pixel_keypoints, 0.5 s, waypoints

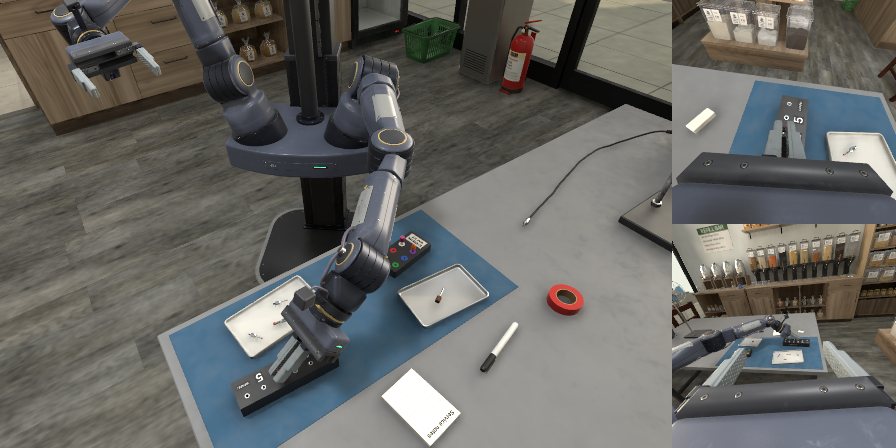R -397 -273 800, 66 63 -40, -74 50 -45, 110. L -93 244 702, -61 79 9, -59 -53 61, 6. Camera 701, -4 -73 -68

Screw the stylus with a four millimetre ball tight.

R262239500322266500255301500 L486634503436707505450733494
